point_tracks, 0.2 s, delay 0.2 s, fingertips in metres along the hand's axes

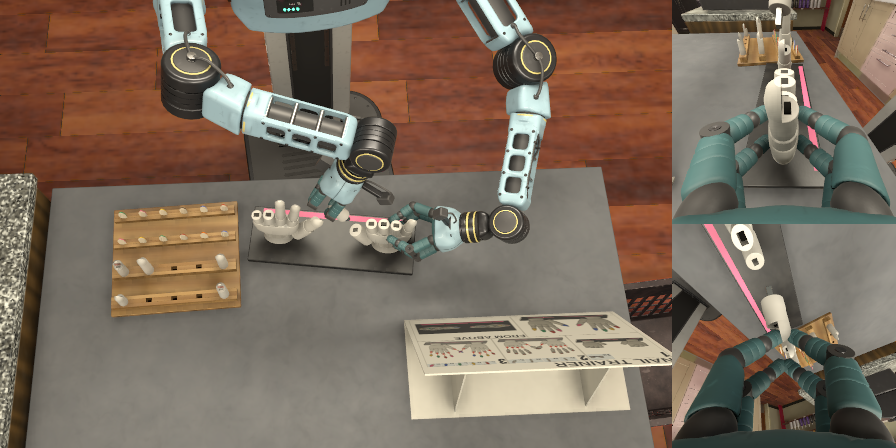R -23 -41 1336, -37 38 85, -36 78 -51, 1, tips 19 -7 130, 19 11 131, -19 5 130, -19 -4 130. L 120 17 1449, -91 7 41, 8 -93 36, 23, tips 19 19 129, 19 -20 130, -19 -20 130, -19 19 130. Base. Camera 1445, 0 -36 -93
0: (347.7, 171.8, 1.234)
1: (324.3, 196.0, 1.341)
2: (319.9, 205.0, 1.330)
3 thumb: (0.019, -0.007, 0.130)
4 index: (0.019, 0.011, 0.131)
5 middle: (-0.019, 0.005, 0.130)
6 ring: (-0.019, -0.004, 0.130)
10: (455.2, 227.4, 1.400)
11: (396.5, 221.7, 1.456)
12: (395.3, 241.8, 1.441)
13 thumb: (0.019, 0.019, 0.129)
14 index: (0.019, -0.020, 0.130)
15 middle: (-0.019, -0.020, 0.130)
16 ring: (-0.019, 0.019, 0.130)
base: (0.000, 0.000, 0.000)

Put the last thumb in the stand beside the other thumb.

0: (358.5, 184.5, 1.290)
1: (331.7, 207.6, 1.394)
2: (329.2, 216.2, 1.384)
3 thumb: (0.019, 0.019, 0.114)
4 index: (0.019, -0.031, 0.096)
5 middle: (-0.019, -0.031, 0.100)
6 ring: (-0.019, 0.031, 0.101)
10: (455.7, 227.1, 1.400)
11: (396.7, 225.2, 1.454)
12: (396.0, 237.8, 1.444)
13 thumb: (0.019, -0.007, 0.117)
14 index: (0.019, 0.020, 0.106)
15 middle: (-0.019, 0.020, 0.106)
16 ring: (-0.019, -0.019, 0.106)
